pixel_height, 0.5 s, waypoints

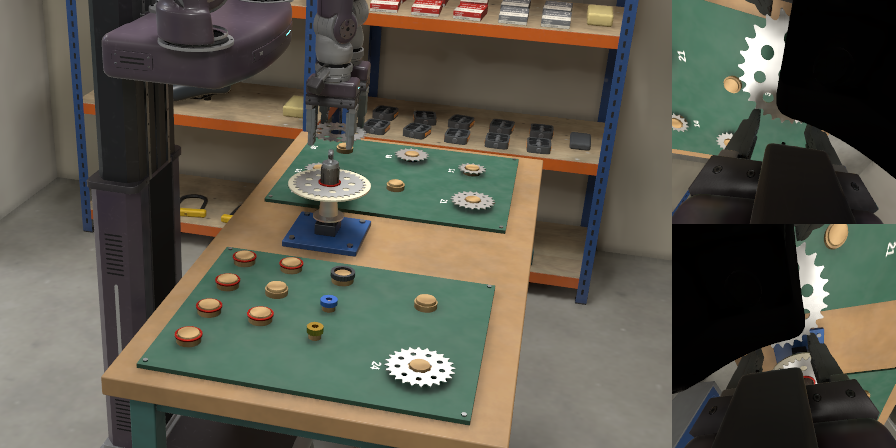R 17 653 1781, 0 100 -1, 98 0 -20, 64. L 41 654 1903, 0 100 2, -98 -1 18, 64. Base. Camera 793, 2 42 91, 100 -4 0

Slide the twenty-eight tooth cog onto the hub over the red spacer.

R321146184501509499498 L340125187498510499497 B500500500
